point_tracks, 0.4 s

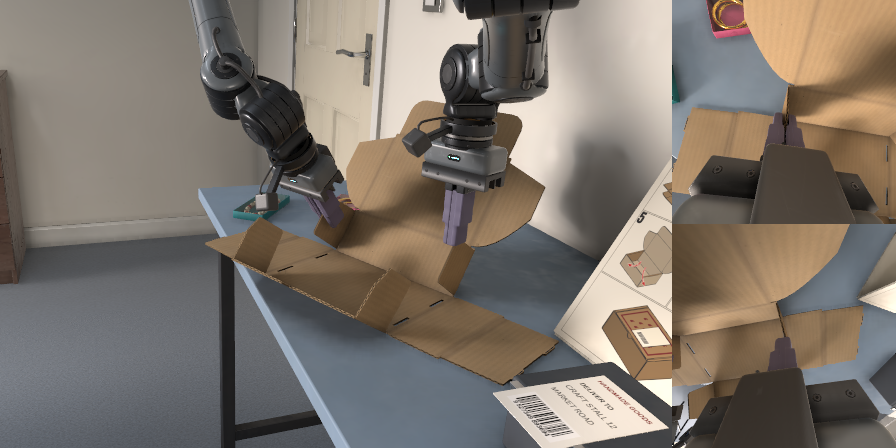R 159 14 834, -5 94 33, 73 26 -64, 0. L -8 -14 986, 37 63 68, 73 26 -64, 6. Base. Camera 382, 5 -94 -33
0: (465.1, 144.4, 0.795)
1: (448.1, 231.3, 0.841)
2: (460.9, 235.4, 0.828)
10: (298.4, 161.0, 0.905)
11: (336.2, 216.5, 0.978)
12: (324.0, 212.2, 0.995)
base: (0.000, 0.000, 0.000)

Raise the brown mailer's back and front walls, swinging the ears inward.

0: (464.7, 147.1, 0.795)
1: (447.8, 233.6, 0.842)
2: (460.5, 237.8, 0.829)
10: (298.3, 161.1, 0.905)
11: (338.7, 217.4, 0.975)
12: (321.5, 211.4, 0.998)
